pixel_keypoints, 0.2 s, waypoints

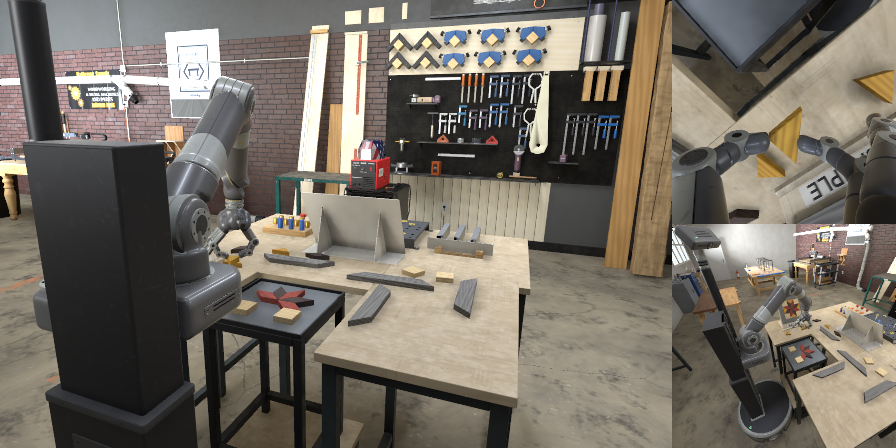R -353 114 1510, -7 97 22, -90 3 -44, 32, tips 0 -30 158, 30 111 168, 0 26 160, -30 115 165. Base. Camera 543, 1 -97 -24

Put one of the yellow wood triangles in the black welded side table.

R398498497403548494393550499t500502499i500500500m500497499r500500500
